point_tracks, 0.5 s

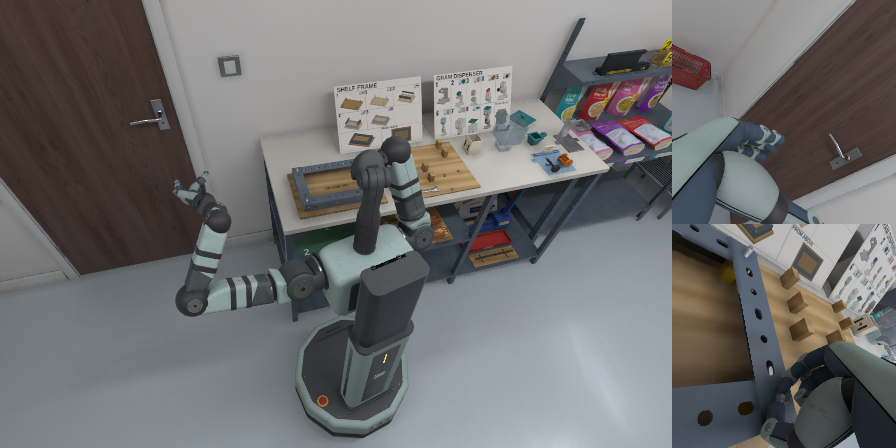R 174 -148 1687, -4 64 77, 56 -62 55, 2, tips 13 27 91, 17 47 92, 6 37 60, -8 34 53. L -449 -142 1261, -8 -74 67, 95 -26 -17, 81, tips 13 10 103, 18 -89 104, 3 -89 105, -11 -90 102. Base. Camera 2081, 4 -64 -77
0: (380.6, 165.8, 1.595)
1: (375.5, 188.9, 1.681)
2: (378.2, 185.9, 1.693)
3: (0.013, 0.027, 0.091)
4: (0.017, 0.047, 0.092)
5: (0.006, 0.037, 0.060)
6: (-0.008, 0.034, 0.053)
10: (184.0, 204.8, 1.181)
11: (204.9, 172.8, 1.252)
12: (176.1, 181.8, 1.270)
13: (0.013, 0.010, 0.103)
14: (0.018, -0.089, 0.104)
15: (0.003, -0.089, 0.105)
16: (-0.011, -0.090, 0.102)
base: (0.000, 0.000, 0.000)

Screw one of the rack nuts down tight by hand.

0: (381.0, 166.1, 1.595)
1: (375.6, 189.7, 1.679)
2: (379.0, 185.8, 1.694)
3: (0.014, 0.024, 0.089)
4: (0.016, 0.053, 0.092)
10: (184.1, 204.8, 1.180)
11: (205.1, 172.8, 1.252)
12: (176.2, 181.8, 1.269)
